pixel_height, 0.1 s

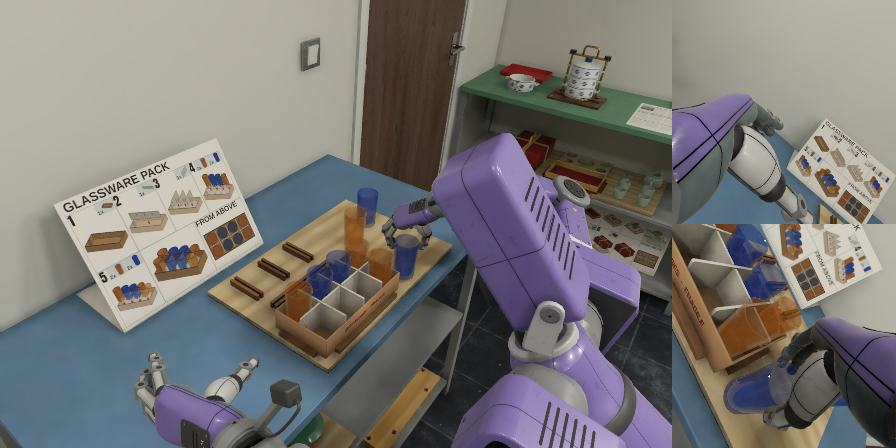R 187 700 955, 6 96 28, -98 1 20, 50, tips 15 14 124, 24 79 125, 7 78 125, -10 40 63. L -149 498 417, -7 33 94, 100 5 6, 96, tips 15 12 123, 21 -106 124, 4 -106 125, -13 -107 122. Base. Camera 815, 2 56 83, 100 -3 0

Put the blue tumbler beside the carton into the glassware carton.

R407229154500495500485t501514498i499492499m500491498r500500498 L202364317 B500500500
